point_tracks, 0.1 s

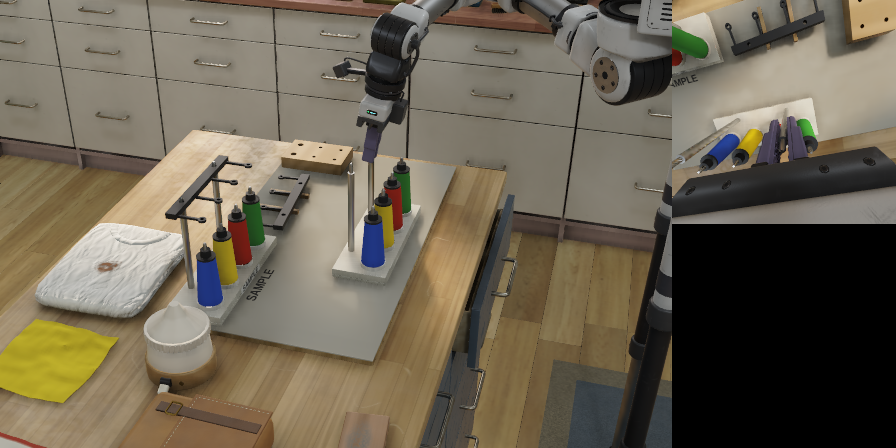R 61 -127 1622, -16 81 56, 31 -50 81, 10. Base. Camera 897, -1 -85 -52
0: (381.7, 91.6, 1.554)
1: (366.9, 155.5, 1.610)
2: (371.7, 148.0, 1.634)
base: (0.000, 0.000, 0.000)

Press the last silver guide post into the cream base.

0: (381.7, 93.3, 1.556)
1: (367.7, 155.7, 1.615)
2: (370.9, 150.7, 1.632)
